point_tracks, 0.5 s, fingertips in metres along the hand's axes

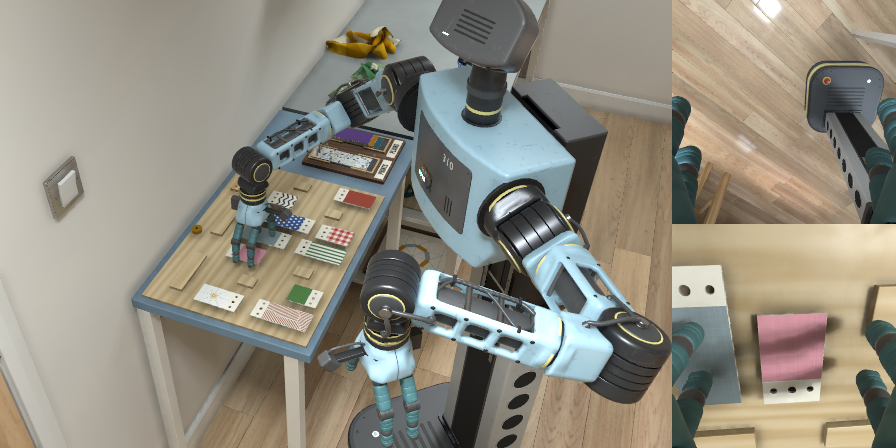R -190 47 1795, -4 78 62, -36 57 -74, 100, tips 18 -58 131, 19 59 132, -19 59 131, -19 -59 132. L 62 238 1068, -1 74 67, -35 -63 69, 112, tips 19 66 131, 19 -66 131, -19 -66 131, -19 66 131. Base. Camera 1288, 2 -74 -67
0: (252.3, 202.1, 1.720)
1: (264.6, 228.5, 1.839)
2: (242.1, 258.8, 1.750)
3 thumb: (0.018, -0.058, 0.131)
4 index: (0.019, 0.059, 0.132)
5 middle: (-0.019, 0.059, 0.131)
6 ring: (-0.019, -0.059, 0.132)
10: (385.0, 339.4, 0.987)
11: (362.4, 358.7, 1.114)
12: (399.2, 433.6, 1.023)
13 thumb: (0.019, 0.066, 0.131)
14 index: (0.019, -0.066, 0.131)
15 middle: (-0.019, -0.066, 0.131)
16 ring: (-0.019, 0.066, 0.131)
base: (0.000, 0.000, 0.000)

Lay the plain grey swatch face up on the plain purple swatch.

0: (267.8, 186.5, 1.747)
1: (277.3, 214.6, 1.858)
2: (262.1, 237.1, 1.798)
3 thumb: (0.019, -0.043, 0.131)
4 index: (0.019, 0.040, 0.132)
5 middle: (-0.019, 0.045, 0.131)
6 ring: (-0.019, -0.040, 0.132)
10: (385.6, 339.1, 0.987)
11: (362.8, 358.6, 1.114)
12: (399.7, 433.5, 1.023)
base: (0.000, 0.000, 0.001)
